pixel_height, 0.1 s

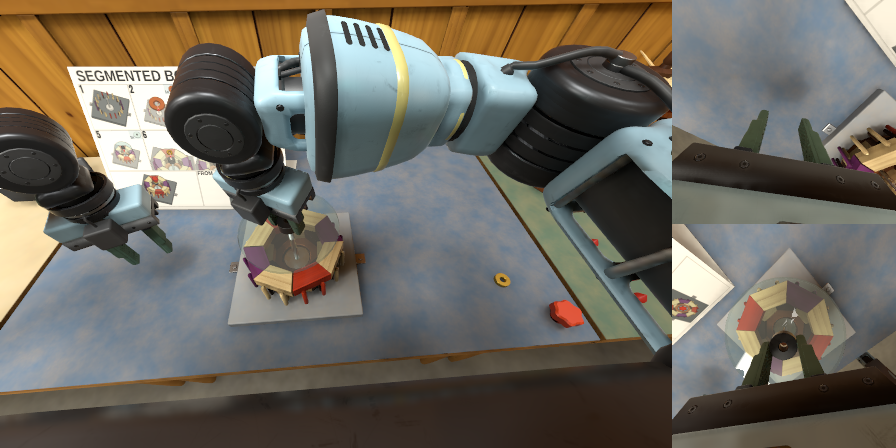R -80 306 237, 9 98 18, 91 -1 -42, 35. L -329 366 219, 0 100 0, 90 0 44, 43. Base. Head -4 53. Camera 456, 0 80 61, 100 0 0

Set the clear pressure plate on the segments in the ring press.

R286220150500501500465 L148250091 E501499
